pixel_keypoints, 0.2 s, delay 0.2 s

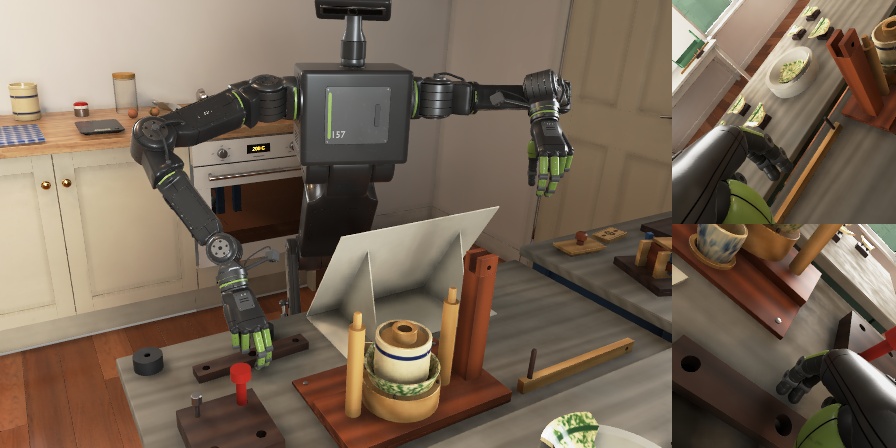R -169 267 1213, -3 93 36, 53 32 -79, 58, tips 15 10 124, 23 83 125, 6 83 125, -10 40 66, -22 39 60. L 437 -84 1270, -3 93 37, -5 -37 93, 54, tips 15 -12 124, 24 -81 126, 6 -82 125, -10 -40 66, -22 -39 60. Base. Camera 1483, 3 -93 -37

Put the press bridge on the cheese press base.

R417615500411680495424702505t500508500i500492500m500491500l500500500 L708360500693434498705448502t500500500i500500500r500500500l500500500 B500500500
